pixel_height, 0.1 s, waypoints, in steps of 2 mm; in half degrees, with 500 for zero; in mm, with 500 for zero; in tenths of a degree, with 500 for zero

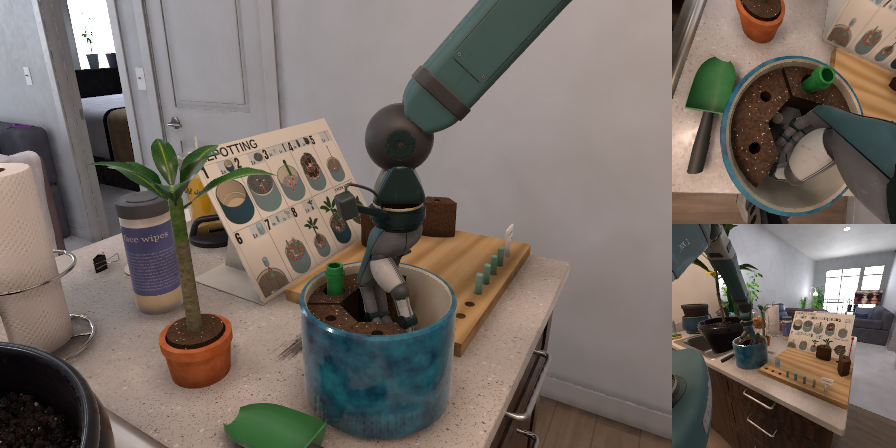R 68 341 503, 26 80 -54, -35 60 72, 26, tips 15 27 124, 24 67 125, 7 67 126. Base. Camera 1358, -1 36 93, 100 3 0

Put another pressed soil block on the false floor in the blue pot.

R399331510500498500530t501480500i500517500m500518500 B500500500
